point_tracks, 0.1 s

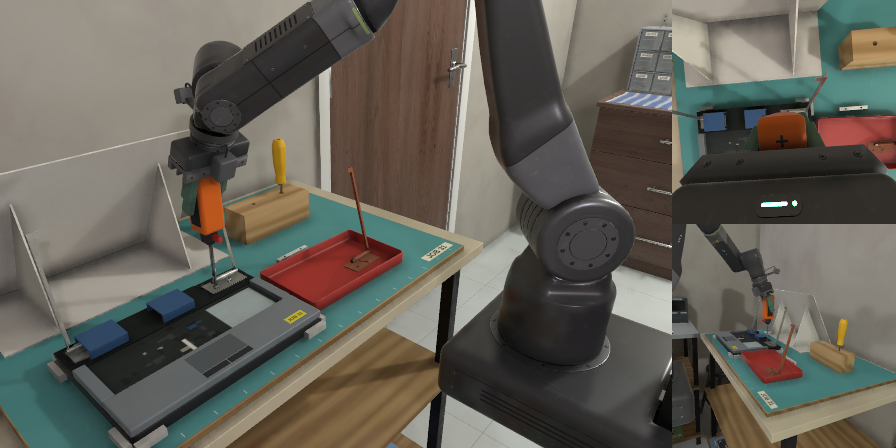R -215 -36 827, -28 72 64, 67 -33 67, 42. Base. Camera 1325, -1 -90 -43
0: (211.2, 139.5, 0.751)
1: (185.0, 206.5, 0.806)
2: (217.3, 195.0, 0.848)
base: (0.000, 0.000, 0.000)

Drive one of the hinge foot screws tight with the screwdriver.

0: (212.2, 144.7, 0.755)
1: (188.8, 210.2, 0.814)
2: (215.8, 200.5, 0.848)
